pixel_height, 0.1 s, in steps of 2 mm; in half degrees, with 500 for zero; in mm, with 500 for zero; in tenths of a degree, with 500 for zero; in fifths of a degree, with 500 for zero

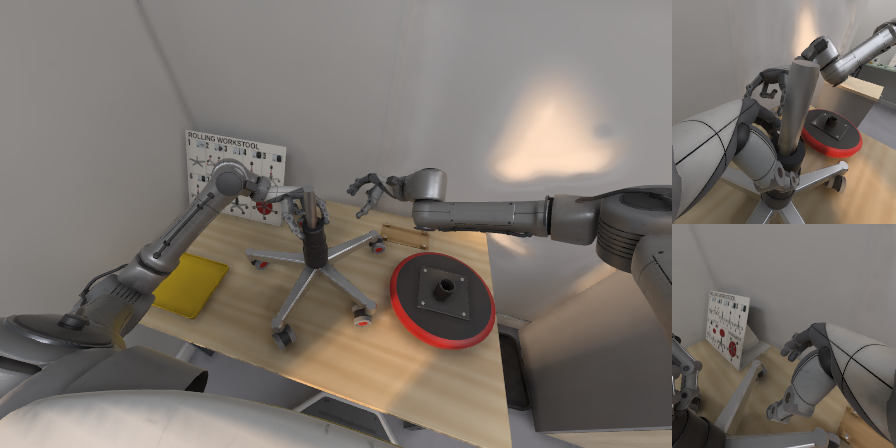R 60 525 547, -66 75 -7, -14 -3 99, 79, tips 11 3 134, 25 99 136, 7 99 135, -11 43 71. L -61 498 425, 46 75 -48, -73 2 -68, 59, tips 12 -13 134, 26 -88 136, 7 -89 135, -11 -46 60. Base. Head 16 49. Camera 1424, 0 75 66, 100 0 0

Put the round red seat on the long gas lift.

R355201449500500500499t500500500i500500500m500500500r500500500 L312226463500500500505t500502500i499496500m500498500r500501507 B500500500
